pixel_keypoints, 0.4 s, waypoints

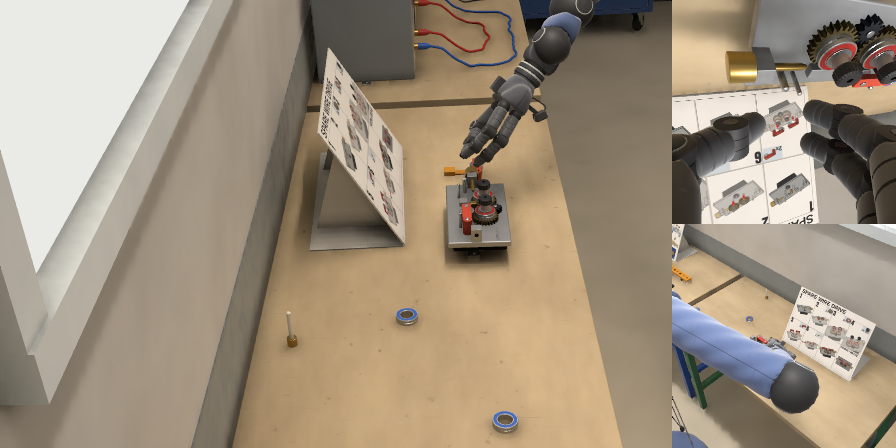R 277 -148 2079, -59 80 8, 16 21 -96, 30, tips 0 -27 176, 15 25 178, -15 26 178. Base. Camera 1124, -8 -85 -52

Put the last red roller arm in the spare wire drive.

R669308516630373518643388528i500500500m500499500 B500500500
